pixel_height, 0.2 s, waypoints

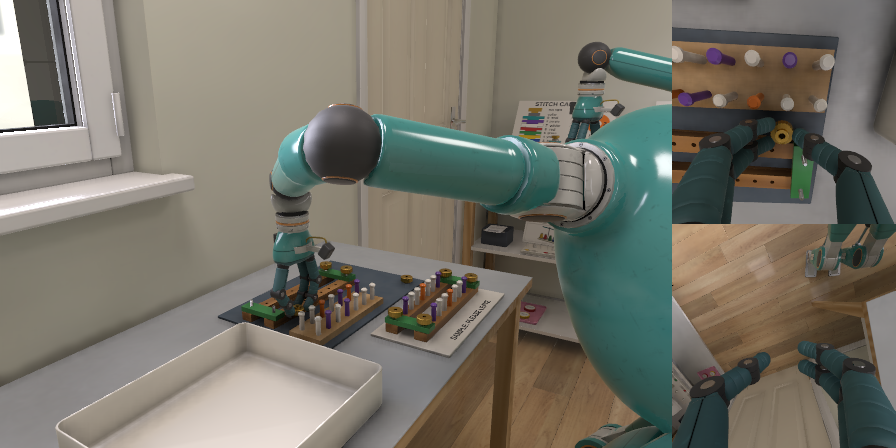R 612 200 1305, 0 100 0, -80 0 -60, 30, tips 0 -24 145, 12 23 147, -12 23 147. L -82 402 897, 0 100 -1, -58 -1 -82, 18, tips 0 18 145, 12 -17 146, -12 -17 146. Base. Camera 445, -1 27 96, 100 2 0

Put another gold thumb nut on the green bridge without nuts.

R583156245500500500499t500500500i500500500m500500500 L289289074501520500485t500496499i500504498m500504499 B500500500
